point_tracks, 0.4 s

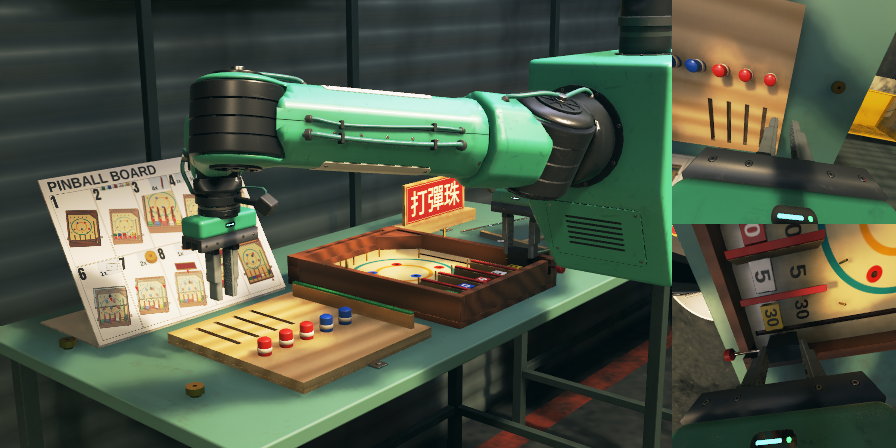R 361 50 1788, 2 97 23, -73 -14 67, 44. L -172 101 1402, 2 97 23, -68 19 -71, 18. Base. Camera 519, -2 -97 -23
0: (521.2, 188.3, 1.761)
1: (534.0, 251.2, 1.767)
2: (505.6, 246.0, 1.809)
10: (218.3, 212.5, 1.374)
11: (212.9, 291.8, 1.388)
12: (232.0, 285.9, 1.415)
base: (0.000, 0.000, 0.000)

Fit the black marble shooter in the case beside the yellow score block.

0: (520.5, 194.7, 1.764)
1: (531.4, 256.9, 1.774)
2: (507.5, 252.5, 1.810)
10: (218.2, 212.6, 1.374)
11: (212.7, 291.9, 1.388)
12: (231.9, 286.0, 1.415)
